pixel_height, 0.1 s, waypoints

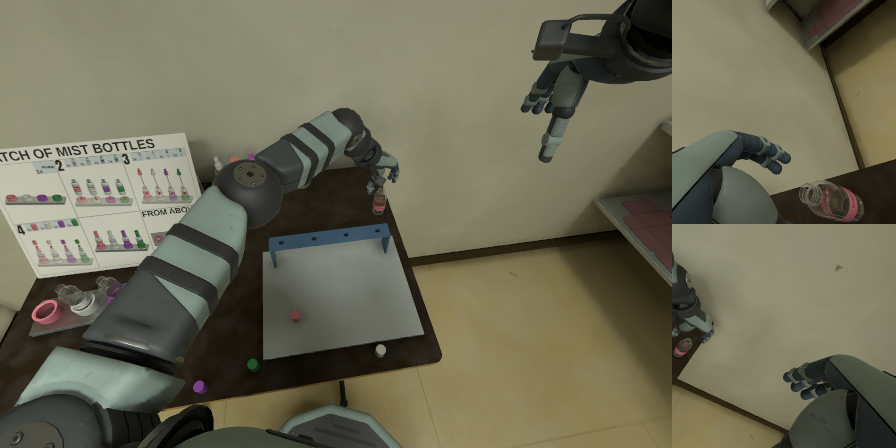R 243 211 310, 0 100 0, 22 0 97, 81, tips 13 -10 103, 18 89 104, 3 90 105, -11 90 102. L 116 542 550, -1 100 1, -78 0 -63, 65, tips 12 -1 104, 20 -78 106, 5 -78 105, -8 -34 55. Base. Head 13 52. Camera 650, 0 79 61, 100 0 0

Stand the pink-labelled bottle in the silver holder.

R538126439500500500500 L380184109500499500499t500500500i500501500m500500500r500500500 B500500499 E500499
